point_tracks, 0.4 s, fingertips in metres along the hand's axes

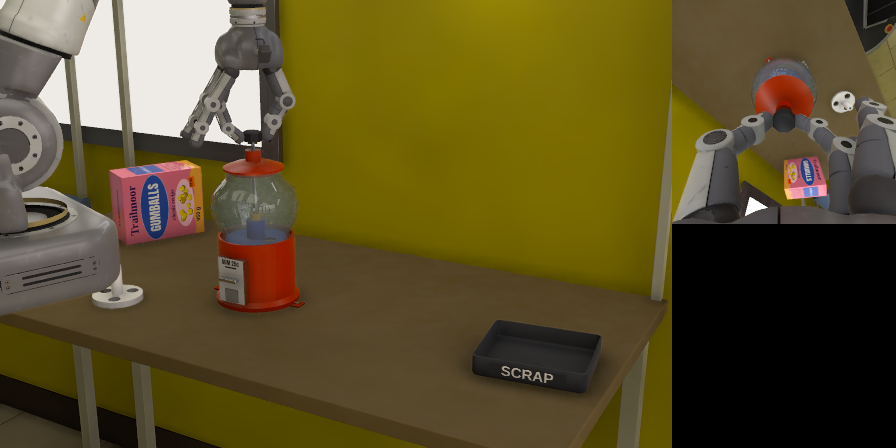R -143 -160 1529, 1 96 29, -95 10 -29, 26, tips 0 -26 175, 30 101 174, 0 23 178, -30 106 172. Camera 591, -1 -96 -29
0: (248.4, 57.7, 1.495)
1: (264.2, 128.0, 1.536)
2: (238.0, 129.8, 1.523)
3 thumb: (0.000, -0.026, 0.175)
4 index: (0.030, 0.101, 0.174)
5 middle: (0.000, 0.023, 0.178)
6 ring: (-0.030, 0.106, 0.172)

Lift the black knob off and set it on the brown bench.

0: (245.3, 48.0, 1.456)
1: (257.5, 120.7, 1.494)
2: (239.0, 121.8, 1.487)
3 thumb: (0.000, -0.005, 0.168)
5 middle: (0.000, -0.009, 0.164)
6 ring: (-0.030, 0.109, 0.170)
